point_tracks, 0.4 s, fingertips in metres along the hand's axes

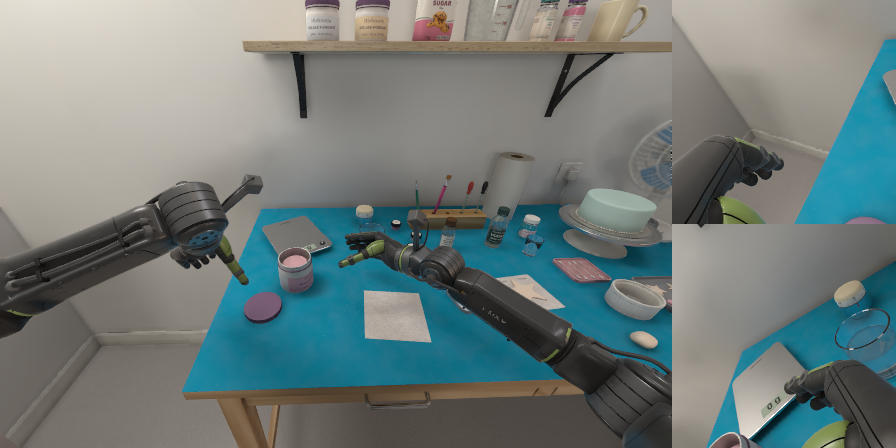R 26 62 637, -95 19 26, 16 -41 89, 96, tips 15 -12 123, 21 106 124, 4 106 125, -13 107 122, -28 104 102. L -221 85 529, 16 72 68, 80 31 -52, 96, tips 15 12 123, 21 -106 124, 4 -106 125, -13 -107 122, -28 -104 102. Camera 506, 0 -85 -52
0: (396.5, 240.2, 0.605)
1: (342.7, 262.3, 0.585)
2: (348.9, 237.8, 0.689)
3 thumb: (0.015, -0.012, 0.123)
4 index: (0.021, 0.106, 0.124)
5 middle: (0.004, 0.106, 0.125)
6 ring: (-0.013, 0.107, 0.122)
7 little: (-0.028, 0.104, 0.102)
10: (192.3, 222.5, 0.448)
11: (241.8, 278.2, 0.499)
12: (208.0, 255.0, 0.559)
13 thumb: (0.015, 0.012, 0.123)
14 index: (0.021, -0.106, 0.124)
15 middle: (0.004, -0.106, 0.125)
16 ring: (-0.013, -0.107, 0.122)
17 little: (-0.028, -0.104, 0.102)

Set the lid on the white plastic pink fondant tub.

0: (375.7, 254.8, 0.654)
1: (326.1, 276.6, 0.624)
2: (330.1, 247.5, 0.723)
10: (237.6, 239.2, 0.519)
11: (269.9, 292.9, 0.559)
12: (235.8, 270.8, 0.618)
